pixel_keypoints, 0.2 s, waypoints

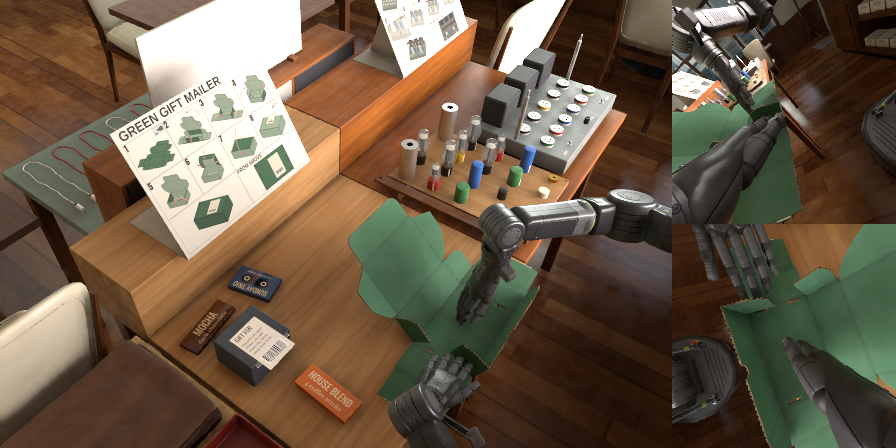R 370 183 1254, 64 62 45, -77 46 45, 29, tips 56 104 74, 26 143 97, 4 153 103, -18 145 97, -39 123 86. L 213 367 1140, 7 63 77, -53 68 -51, 29, tips 55 -104 74, 27 -143 97, 5 -152 103, -18 -145 97, -39 -123 85. Base. Camera 1858, 0 -71 -70

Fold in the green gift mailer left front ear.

R636582512675621509661631505i500500500m497488511r500500500l500499500 L612723530602773531617741528t500500500i500500500m500499498r500500501 B500500500
